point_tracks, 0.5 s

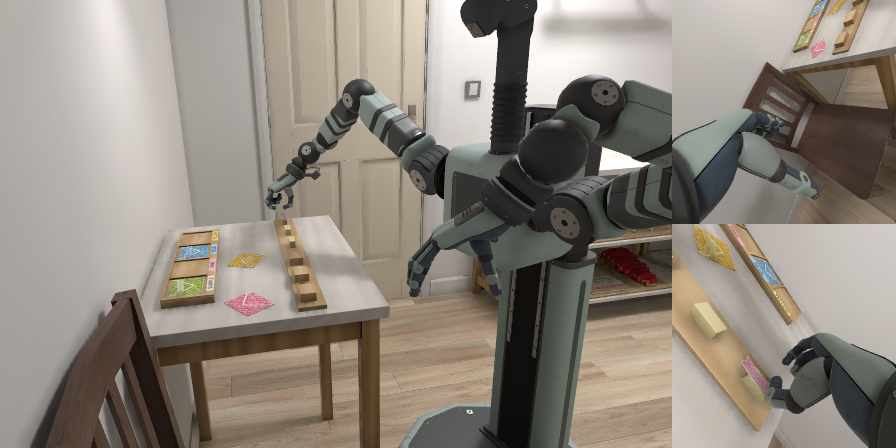R -178 -43 1507, -4 96 29, -94 6 -34, 11, tips 15 23 91, 14 57 91, 5 36 62, -9 34 56. L 154 80 620, 4 95 32, 97 4 -22, 81, tips 13 10 103, 18 -89 104, 3 -89 105, -11 -90 102. Base. Camera 476, -3 -95 -31
0: (278.6, 171.3, 1.473)
1: (283.2, 208.9, 1.513)
2: (273.5, 209.4, 1.502)
3: (0.015, 0.023, 0.091)
4: (0.014, 0.057, 0.091)
5: (0.005, 0.036, 0.062)
6: (-0.009, 0.034, 0.056)
10: (458.4, 194.8, 0.582)
11: (495.2, 287.4, 0.609)
12: (414.9, 282.4, 0.631)
13: (0.013, 0.010, 0.103)
14: (0.018, -0.089, 0.104)
15: (0.003, -0.089, 0.105)
16: (-0.011, -0.090, 0.102)
base: (0.000, 0.000, 0.000)

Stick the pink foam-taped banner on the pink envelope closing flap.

0: (278.6, 177.7, 1.478)
1: (283.2, 214.9, 1.518)
2: (273.5, 215.5, 1.508)
4: (0.014, 0.056, 0.091)
5: (0.005, 0.037, 0.063)
10: (458.4, 194.8, 0.582)
11: (495.1, 287.3, 0.609)
12: (414.8, 282.3, 0.631)
